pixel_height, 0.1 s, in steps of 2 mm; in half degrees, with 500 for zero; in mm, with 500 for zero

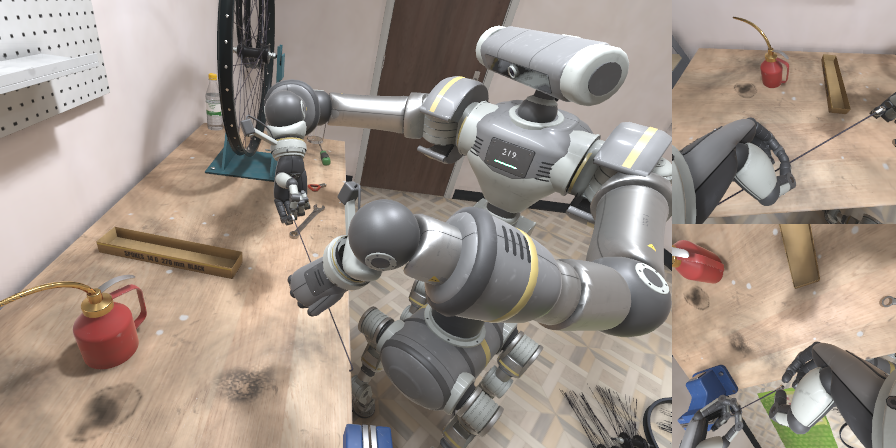R -30 328 518, 37 25 -90, -14 97 22, 5, tips 14 27 90, 15 52 92, 5 36 62, -8 34 56, -18 33 50. L 23 367 398, 20 74 64, 86 -45 25, 0, tips 14 -33 90, 16 -43 91, 6 -37 57, -8 -34 51, -18 -34 47. Camera 1413, 7 54 84, 99 -13 0

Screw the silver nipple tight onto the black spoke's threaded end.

R292217541481487547501t500500500i500500500m500500500r500500500l500500500 L318284523t500498499i500503498r500500500l500500500
